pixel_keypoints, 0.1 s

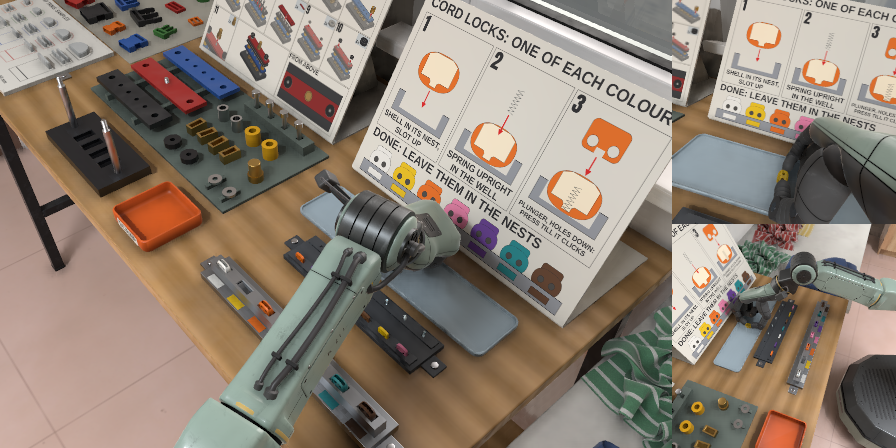R 85 44 972, -21 44 87, 83 -39 40, 7, tips 22 37 129, 24 73 131, 8 52 81, -14 50 72. Base. Camera 713, -1 -72 -70

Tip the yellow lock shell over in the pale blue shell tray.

R579468502553545497565536495t500503499i500498499m500501500r500500499 B500500500
